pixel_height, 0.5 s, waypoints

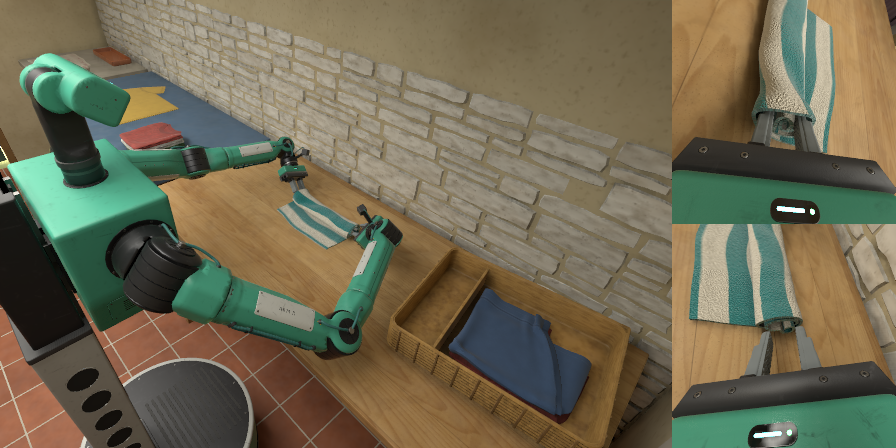R 116 860 1057, -30 57 76, 64 -47 61, 29. L -102 877 1286, 37 62 -69, -68 -33 -66, 24. Base. Camera 915, 2 62 79, 100 -4 0

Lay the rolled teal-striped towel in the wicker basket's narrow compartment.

R359230056 L296188051500500500503 B500500500
